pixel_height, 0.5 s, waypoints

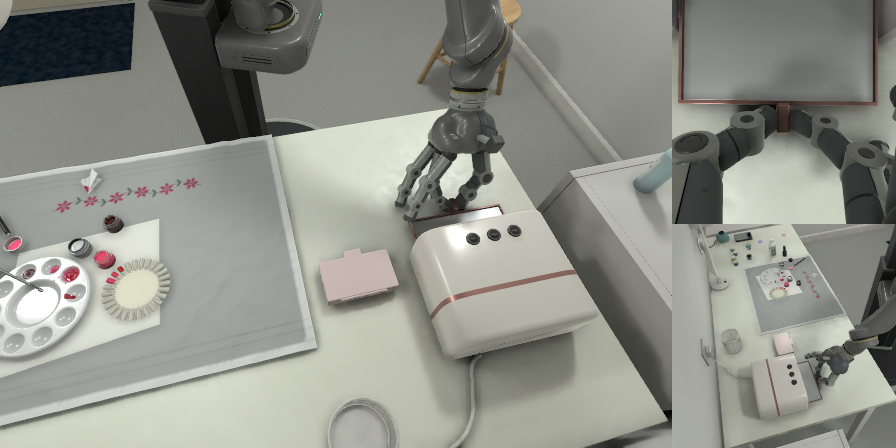R 237 584 411, 4 87 -49, -98 -6 -18, 6, tips 0 -16 175, 30 98 175, 0 13 178, -30 94 176. Camera 613, 2 86 52, 100 -2 0

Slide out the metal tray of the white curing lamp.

R440171030500500500494t500516493i500500500m500475487r500500500
